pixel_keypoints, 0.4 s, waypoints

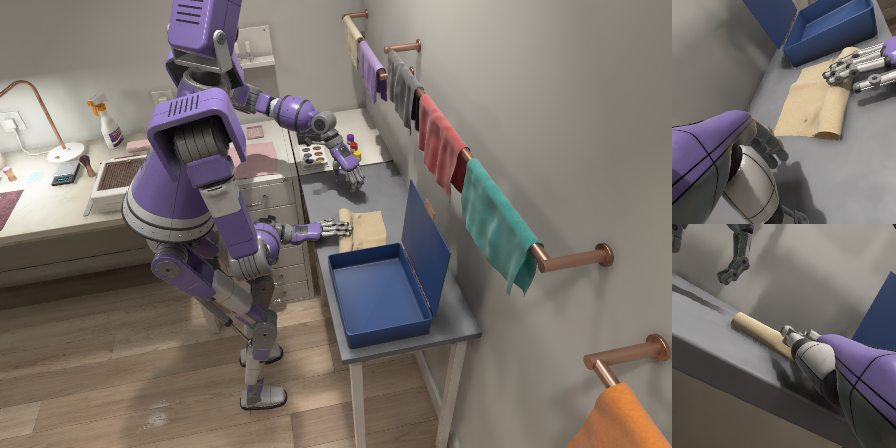R -29 66 1569, 57 53 63, 81 -47 -35, 29, tips 56 104 74, 26 143 96, 5 153 102, -17 145 97. L 35 -138 1654, 6 75 65, -70 -43 57, 59, tips 15 -9 124, 21 -84 125, 4 -84 125, -12 -84 122. Base. Camera 1757, -6 -75 -65

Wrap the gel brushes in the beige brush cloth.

R468501501483536502497524500t500500500i500500500m500500500r500500501 L507395500t500500500i500500500m500500500r500500500 B500500500
